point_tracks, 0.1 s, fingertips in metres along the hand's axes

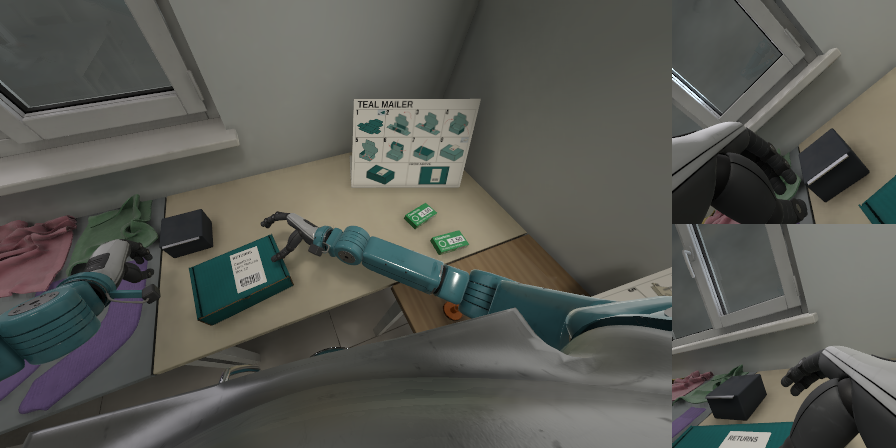R -170 42 583, -85 45 27, -33 -86 38, 84, tips 13 -3 124, 22 97 125, 4 96 125. L -418 90 492, -14 31 94, 45 87 -22, 18, tips 16 -31 124, 21 -64 125, 4 -63 125. Base. Head -13 56. Camera 643, 0 -56 -83
0: (307.6, 218.2, 0.550)
1: (274.4, 257.6, 0.563)
2: (265.5, 222.0, 0.603)
3 thumb: (0.013, -0.003, 0.124)
4 index: (0.022, 0.097, 0.125)
5 middle: (0.004, 0.096, 0.125)
10: (98.4, 254.1, 0.380)
11: (147.2, 271.8, 0.488)
12: (142.7, 256.3, 0.497)
13 thumb: (0.016, -0.031, 0.124)
14 index: (0.021, -0.064, 0.125)
15 middle: (0.004, -0.063, 0.125)
base: (0.000, 0.000, 0.000)
head: (-0.220, 0.971)

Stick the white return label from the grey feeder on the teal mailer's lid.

0: (323.5, 204.5, 0.550)
1: (290.0, 244.4, 0.562)
2: (279.9, 209.5, 0.602)
3 thumb: (0.014, -0.003, 0.124)
4 index: (0.021, 0.097, 0.125)
10: (98.5, 254.2, 0.380)
11: (147.2, 271.8, 0.488)
12: (142.7, 256.4, 0.497)
14 index: (0.021, -0.064, 0.126)
15 middle: (0.004, -0.062, 0.125)
